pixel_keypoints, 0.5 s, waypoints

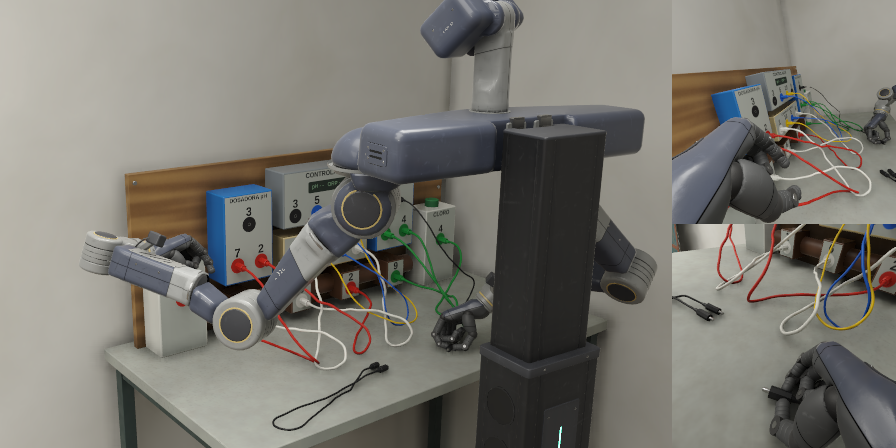R 264 298 1884, -23 95 -22, -90 -12 42, 0, tips 18 35 106, 19 57 107, 6 44 70, -10 40 62, -21 39 56. L -262 103 1632, 61 65 45, -24 70 -68, 12, tips 15 -27 124, 15 -66 125, 7 -44 74, -10 -40 66, -21 -39 59. Base. Camera 769, 1 -97 -26

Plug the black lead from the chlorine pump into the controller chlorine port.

R622615500614690501609688500t502513493i503486492m501500494r500501495l500502495 Lt500500500i499500500m500500499r500500500l500500500 B500500500
